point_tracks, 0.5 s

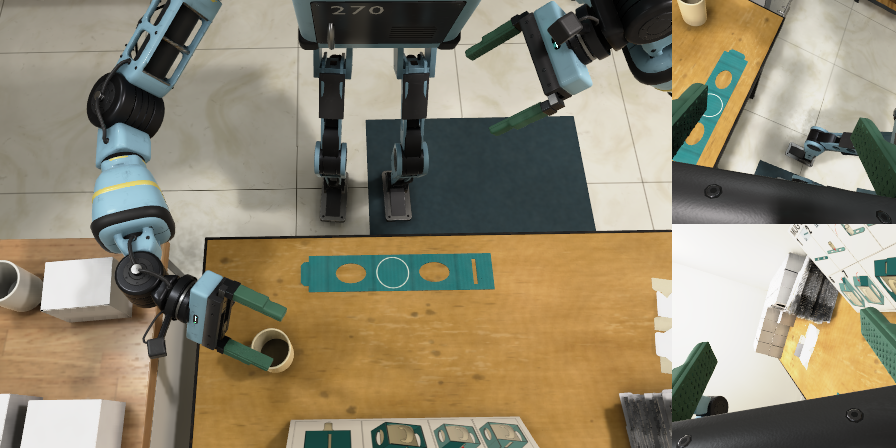R -96 165 786, 91 39 -12, -23 74 64, 110. L 210 -187 753, -72 33 61, -21 -94 27, 110. Base. Camera 1819, -1 -35 -93
0: (195.3, 303.1, 0.800)
1: (276.0, 308.4, 0.744)
2: (262.0, 362.7, 0.827)
10: (572.3, 41.9, 0.680)
11: (473.9, 48.1, 0.770)
12: (500.3, 130.2, 0.735)
base: (0.000, 0.000, 0.000)

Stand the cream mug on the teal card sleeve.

0: (196.6, 313.1, 0.824)
1: (286.1, 300.2, 0.846)
2: (254.7, 373.3, 0.862)
